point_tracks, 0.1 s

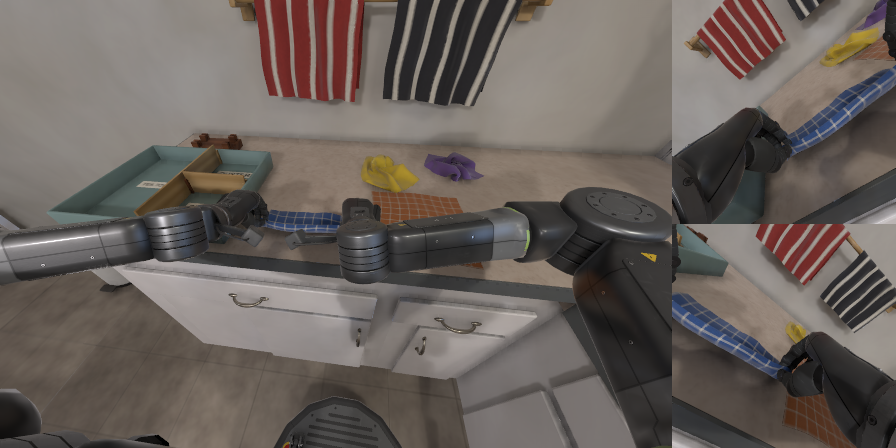R 35 12 526, 3 38 93, 6 -92 38, 0, tips 16 48 121, 19 60 125, 4 59 125, -12 54 122, -28 56 109. L -182 -5 546, 8 39 92, -18 91 -37, 0, tips 17 -47 121, 21 -60 126, 4 -53 123, -12 -51 122, -27 -53 109. Base. Head 8 42. Camera 423, 0 -72 -70
0: (351.9, 205.2, 0.415)
1: (349.7, 232.2, 0.522)
2: (350.0, 224.3, 0.530)
3: (0.016, 0.048, 0.121)
4: (0.019, 0.060, 0.125)
5: (0.004, 0.059, 0.125)
6: (-0.012, 0.054, 0.122)
7: (-0.028, 0.056, 0.109)
10: (236.1, 196.3, 0.435)
11: (258.8, 224.6, 0.542)
12: (261.3, 217.1, 0.549)
13: (0.017, -0.047, 0.121)
14: (0.021, -0.060, 0.126)
15: (0.004, -0.053, 0.123)
16: (-0.012, -0.051, 0.122)
17: (-0.027, -0.053, 0.109)
base: (0.000, 0.000, 0.000)
head: (0.139, 0.732)

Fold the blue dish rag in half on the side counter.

0: (353.3, 182.8, 0.400)
1: (350.9, 217.1, 0.505)
2: (351.2, 209.2, 0.513)
3: (0.021, 0.079, 0.101)
4: (0.020, 0.036, 0.114)
5: (0.004, 0.049, 0.120)
7: (-0.027, 0.056, 0.109)
10: (233.8, 175.2, 0.420)
11: (257.2, 209.7, 0.525)
12: (259.9, 202.4, 0.532)
13: (0.021, -0.079, 0.100)
14: (0.019, -0.032, 0.114)
15: (0.004, -0.046, 0.120)
